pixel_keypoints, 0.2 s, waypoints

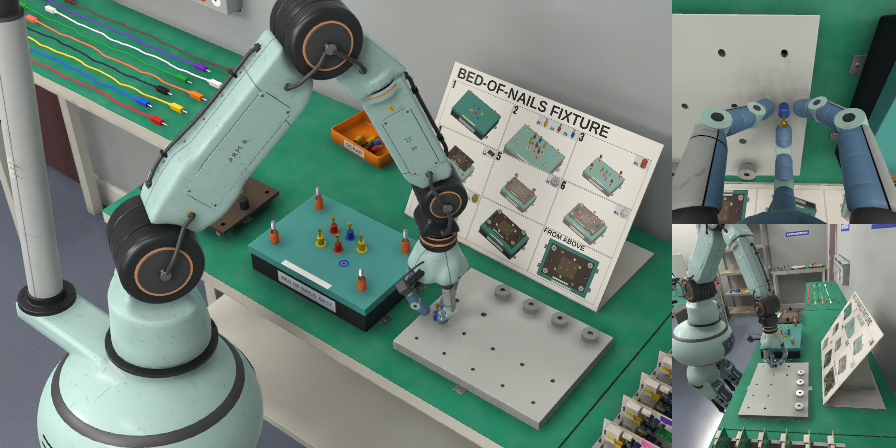R 168 141 1755, 5 77 64, -34 -59 73, 22, tips 0 -19 147, 16 10 146, -17 9 147. Base. Camera 2081, -5 -77 -64

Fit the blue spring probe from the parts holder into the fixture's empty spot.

R600549503604639505595619501t500506500i496498500m504498500 B499500500
